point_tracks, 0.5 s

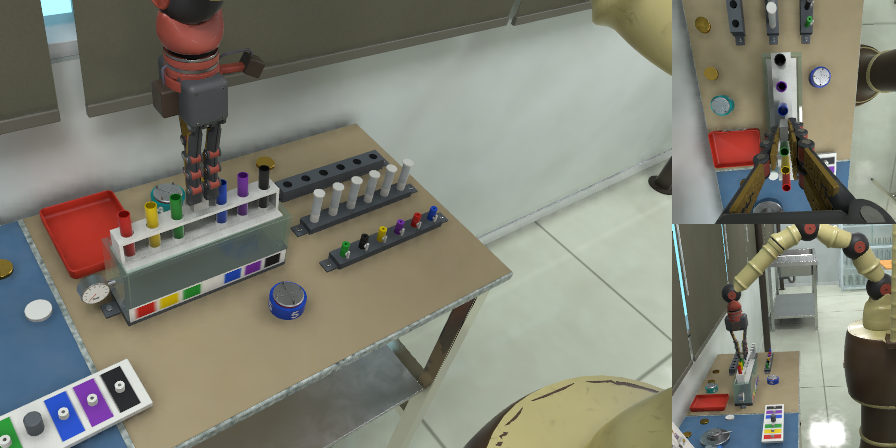R -190 -55 869, -11 74 67, 58 59 -56, 13. Camera 782, 16 -71 -69
0: (193.1, 107.9, 0.789)
1: (191.4, 176.3, 0.879)
2: (202.4, 189.8, 0.860)

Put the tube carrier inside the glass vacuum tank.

0: (201.0, 111.0, 0.784)
1: (196.0, 178.2, 0.874)
2: (204.9, 189.9, 0.859)
